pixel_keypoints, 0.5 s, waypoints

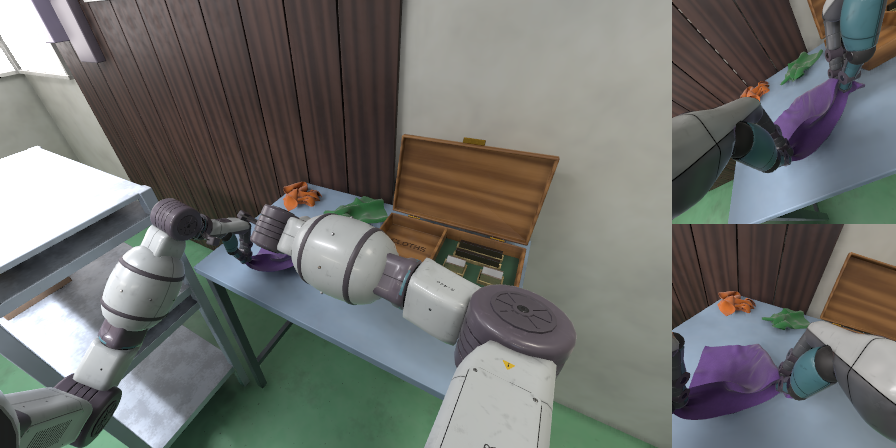R -103 78 882, -15 64 75, 60 -55 58, 0, tips 21 47 154, 30 63 155, 6 60 153. L -270 96 926, 11 77 62, -46 60 -66, 0, tips 21 -52 153, 30 -61 155, 4 -58 153. Base. Camera 1554, -8 -79 -61

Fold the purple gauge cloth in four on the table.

R467482430465530440470523440t505537483i498475488m501492495 L395473452409526458414520458t506464483i498525488m503509495 B500500500
